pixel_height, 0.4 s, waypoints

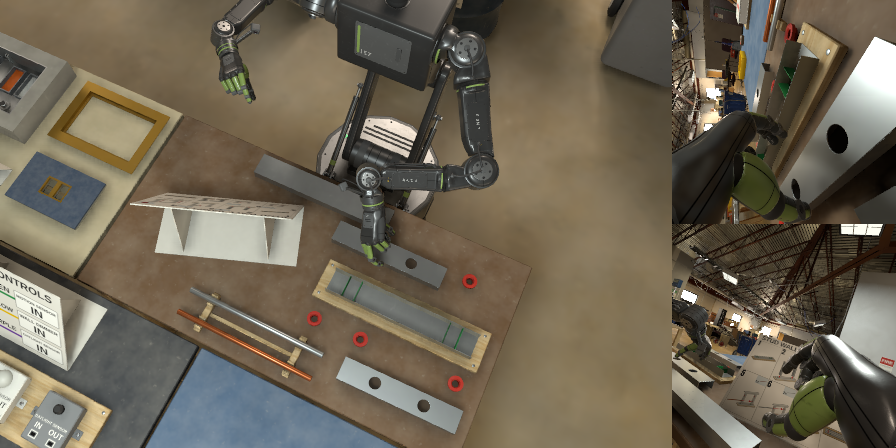R -250 1511 994, 40 58 -70, -2 -76 -64, 35, tips 15 12 125, 15 81 126, 6 44 74, -10 40 66, -22 39 59. L 134 1634 580, 55 79 -26, 43 0 90, 83, tips 15 2 124, 24 -96 126, 6 -95 125, -10 -40 67, -22 -39 60. Base. Camera 1710, 0 93 37, 100 0 0

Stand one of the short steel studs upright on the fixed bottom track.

R250096200500500500499t500499500i500500500m500500500r500499499l500500500 L386253025500501497501t500500500i500500500m500500500r500499499l500500500
